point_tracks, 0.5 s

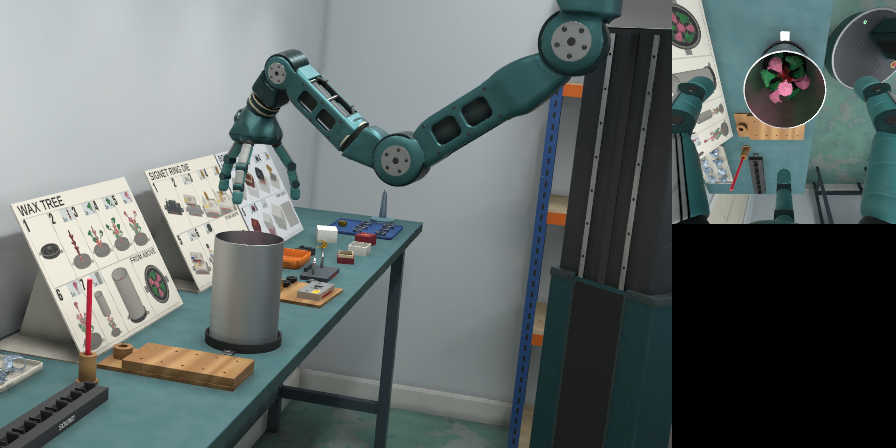R -158 -62 1744, -8 98 18, 72 18 -67, 148, tips 0 -83 153, 71 41 152, -71 41 153. Base. Camera 570, 8 -98 -19
0: (255.7, 126.5, 1.723)
1: (222.7, 183.3, 1.800)
2: (281.8, 197.4, 1.688)
3: (0.000, -0.083, 0.153)
4: (0.071, 0.041, 0.152)
5: (-0.071, 0.041, 0.153)
base: (0.000, 0.000, 0.000)

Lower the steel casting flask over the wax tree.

0: (255.8, 124.4, 1.721)
1: (222.9, 181.5, 1.798)
2: (282.1, 195.2, 1.686)
3: (0.000, -0.083, 0.152)
4: (0.072, 0.042, 0.153)
